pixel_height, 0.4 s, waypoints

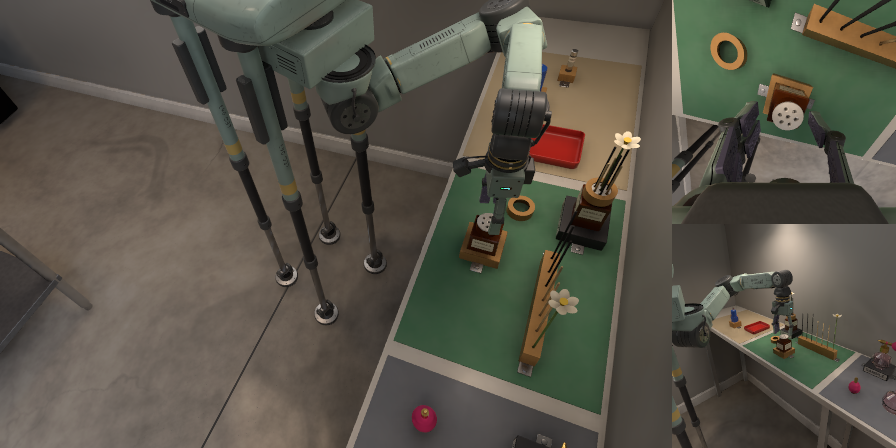R 216 746 542, 0 100 0, -13 0 -99, 64. Base. Camera 868, -10 81 58, 99 12 0

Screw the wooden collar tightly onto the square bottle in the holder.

R512196105500437500513 B500500500
